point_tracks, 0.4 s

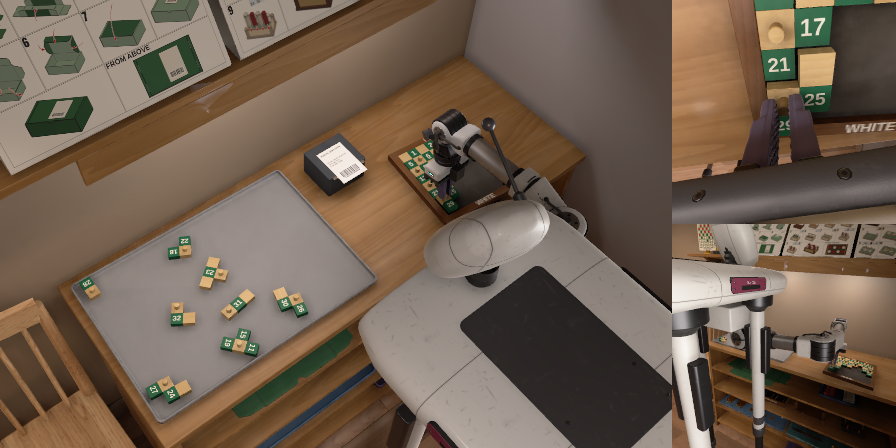R 275 -82 1941, 6 64 77, 74 -54 40, 11. Base. Camera 1593, 3 -57 -82
0: (446.3, 157.1, 1.849)
1: (439.5, 193.7, 1.935)
2: (447.8, 187.4, 1.948)
base: (0.000, 0.000, 0.000)

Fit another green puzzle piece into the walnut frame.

0: (445.0, 161.1, 1.860)
1: (439.6, 196.3, 1.948)
2: (445.1, 192.0, 1.957)
